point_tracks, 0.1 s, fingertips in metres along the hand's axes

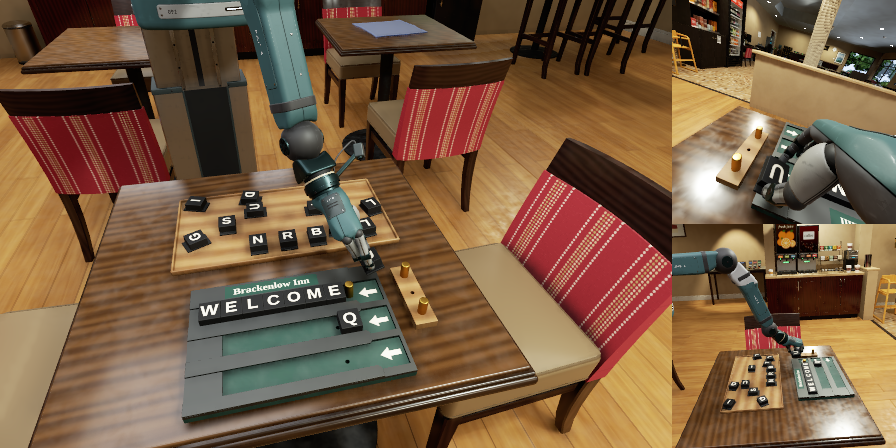R 56 57 741, 43 70 57, 13 58 -81, 21, tips 17 21 125, 15 71 125, 6 44 65. Camera 1328, 1 -78 -62
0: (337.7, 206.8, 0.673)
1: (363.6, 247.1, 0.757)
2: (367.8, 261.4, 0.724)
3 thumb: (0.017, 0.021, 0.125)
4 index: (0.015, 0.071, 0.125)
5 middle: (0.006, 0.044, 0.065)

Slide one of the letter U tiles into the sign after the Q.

0: (338.1, 229.9, 0.628)
1: (368.8, 274.4, 0.702)
2: (370.8, 284.8, 0.680)
3 thumb: (0.016, 0.027, 0.123)
4 index: (0.016, 0.065, 0.124)
5 middle: (0.006, 0.044, 0.066)
